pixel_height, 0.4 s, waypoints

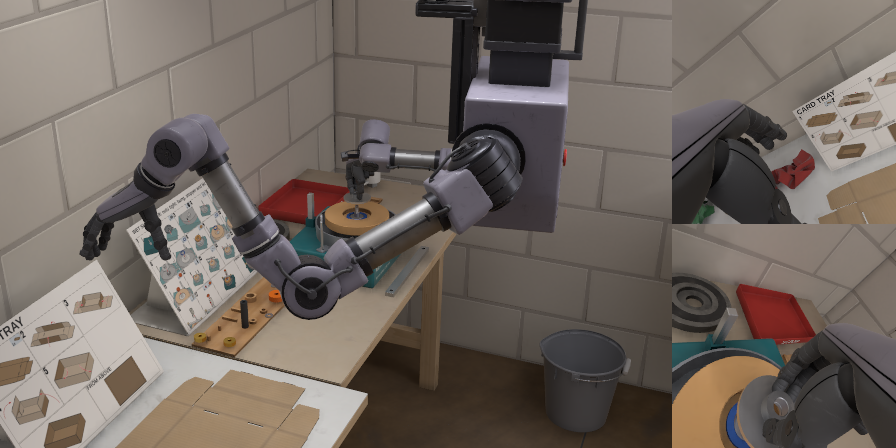R 45 994 2298, 0 100 0, -31 0 95, 24, tips 14 25 124, 22 64 125, 5 64 125, -12 43 56, -28 40 51. L -345 675 1330, 0 100 0, 97 0 -23, 96, tips 15 12 123, 26 -105 124, 5 -106 125, -16 -106 122, -40 -102 103. Base. Camera 1202, -1 43 90, 100 1 0

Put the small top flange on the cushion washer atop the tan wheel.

R355195198500500500485t502516496i499492498m500493498r500500500l500500500 B500500500
